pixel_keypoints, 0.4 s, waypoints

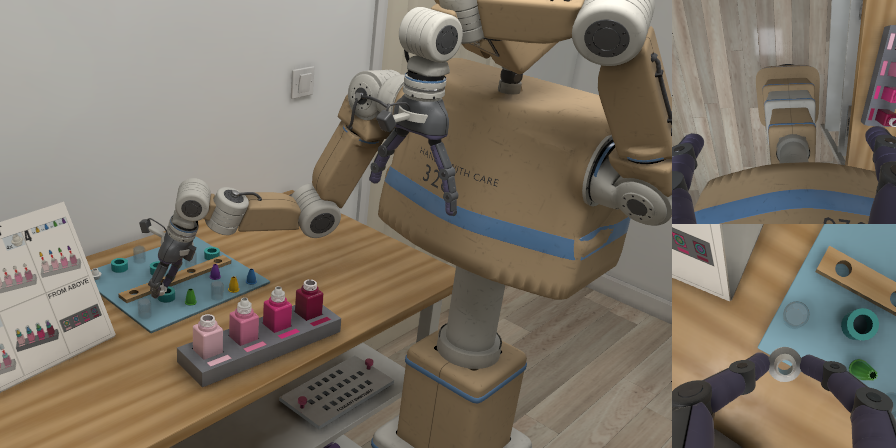R -373 135 1665, -38 78 50, 31 -39 86, 22, tips 0 -19 146, 0 20 146. L 116 -52 1187, -6 90 44, -71 -35 61, 126, tips 0 75 146, 0 -74 147. Base. Camera 973, 7 -90 -44

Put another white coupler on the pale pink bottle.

R375530464355609458355598451t500513495i500480492 L582335500 B500500500
